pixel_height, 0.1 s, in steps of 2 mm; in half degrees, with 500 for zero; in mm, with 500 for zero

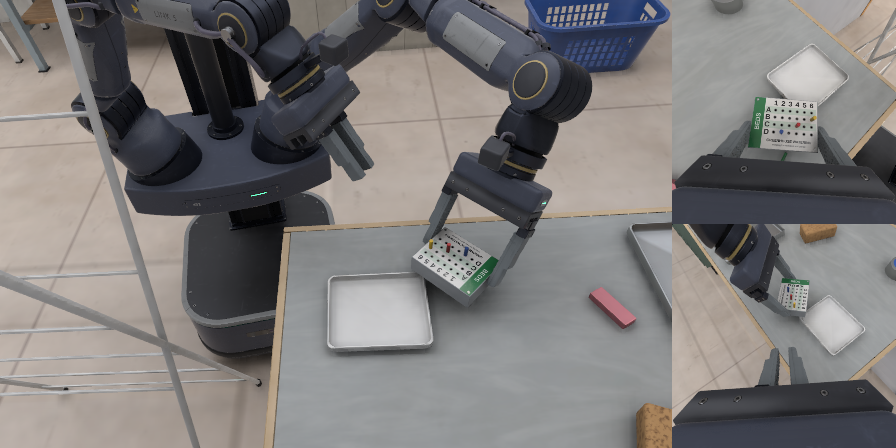R -6 445 503, 51 80 -32, -53 0 -85, 13. L 122 520 404, -41 82 -40, -70 -1 71, 89. Camera 1417, -6 74 67, 100 8 0

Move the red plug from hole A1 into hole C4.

R358165486 L478261449499482500491
